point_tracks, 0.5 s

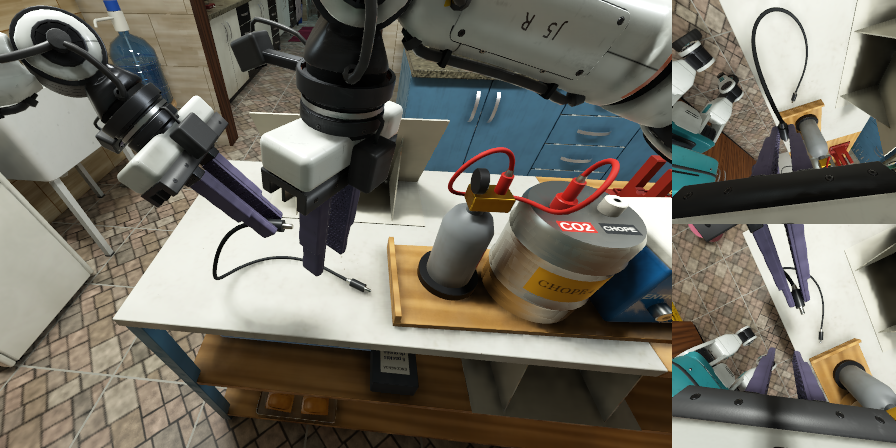R -12 33 345, -10 70 71, 62 -51 60, 33. L -96 -4 411, 60 58 55, 18 -77 62, 17. Base. Head -5 44. Camera 527, 0 -72 -70
0: (334.4, 165.8, 0.260)
1: (309.7, 264.3, 0.329)
2: (338.2, 238.8, 0.360)
10: (193.8, 160.4, 0.345)
11: (271.3, 210.4, 0.423)
12: (263.0, 230.2, 0.400)
base: (0.000, 0.000, 0.000)
head: (-0.087, 0.769)

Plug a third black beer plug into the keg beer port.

0: (317.5, 199.6, 0.394)
1: (321.9, 269.8, 0.457)
2: (341.4, 248.2, 0.486)
10: (109.4, 144.3, 0.321)
11: (214.3, 190.4, 0.395)
12: (210.5, 201.7, 0.384)
head: (-0.085, 0.769)
